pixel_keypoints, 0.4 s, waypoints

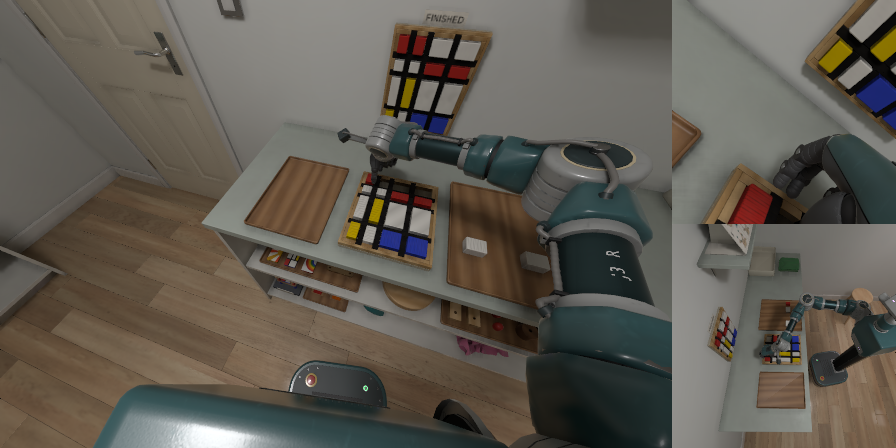R 129 -163 716, 0 58 81, 32 -77 55, 45, tips 15 17 124, 24 77 125, 6 76 125, -10 41 60, -22 40 55. Base. Camera 556, 0 -58 -81

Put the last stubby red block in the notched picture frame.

R603403409587466415589440427t500500500i500500500m500501500r500500505l501499505 B500500500
